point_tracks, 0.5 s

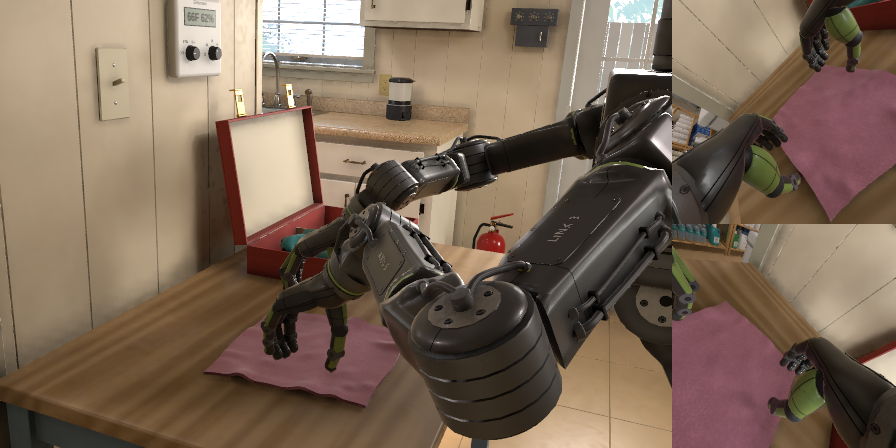R -36 119 1050, -10 96 26, -99 -12 9, 51, tips 15 14 124, 21 80 125, 4 80 125, -13 80 122, -28 83 109. L -35 174 863, -6 95 31, 82 22 -52, 51, tips 15 -14 124, 21 -80 125, 4 -80 125, -12 -80 121, -27 -83 110. Base. Camera 461, 4 -96 -27
0: (319.7, 225.0, 1.019)
1: (334.7, 298.3, 1.047)
2: (291.8, 292.4, 1.053)
3: (0.015, 0.014, 0.124)
4: (0.021, 0.080, 0.125)
5: (0.004, 0.080, 0.125)
6: (-0.013, 0.080, 0.122)
7: (-0.028, 0.083, 0.109)
10: (313.7, 269.7, 0.825)
11: (330.9, 361.2, 0.844)
12: (288.4, 343.7, 0.881)
13: (0.015, -0.014, 0.124)
14: (0.021, -0.080, 0.125)
15: (0.004, -0.080, 0.125)
16: (-0.012, -0.080, 0.121)
17: (-0.027, -0.083, 0.110)
base: (0.000, 0.000, 0.000)

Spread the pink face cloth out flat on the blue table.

0: (338.7, 225.3, 1.038)
1: (355.4, 299.2, 1.059)
2: (307.7, 289.8, 1.079)
3: (0.015, 0.007, 0.124)
4: (0.021, 0.086, 0.125)
5: (0.004, 0.086, 0.125)
6: (-0.013, 0.087, 0.122)
7: (-0.028, 0.089, 0.109)
10: (295.1, 270.5, 0.834)
11: (319.5, 359.6, 0.858)
12: (263.9, 344.9, 0.886)
13: (0.015, -0.007, 0.124)
14: (0.021, -0.087, 0.125)
15: (0.004, -0.086, 0.125)
16: (-0.012, -0.087, 0.121)
17: (-0.028, -0.089, 0.110)
